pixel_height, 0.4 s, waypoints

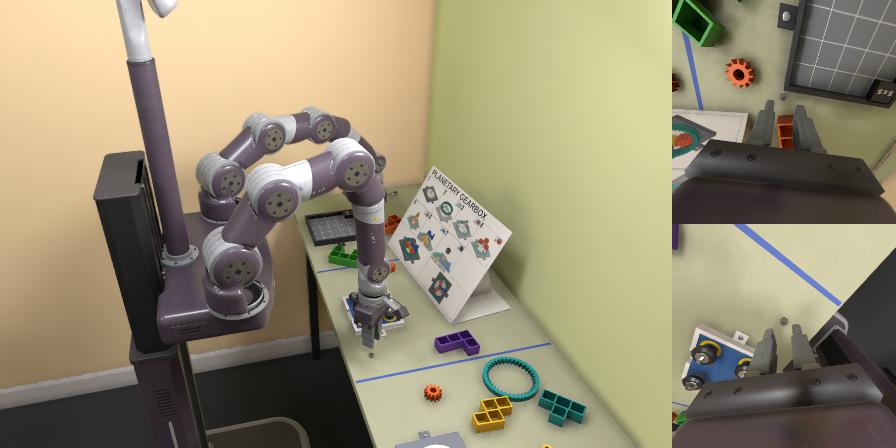R 69 979 1042, -1 100 0, -54 -1 -84, 24. L 97 980 1595, -2 100 0, -22 0 97, 28. Base. Camera 1040, -1 52 85, 100 2 0

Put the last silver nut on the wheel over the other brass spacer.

R371342047500514500500 L370225047500513499495 B500500500
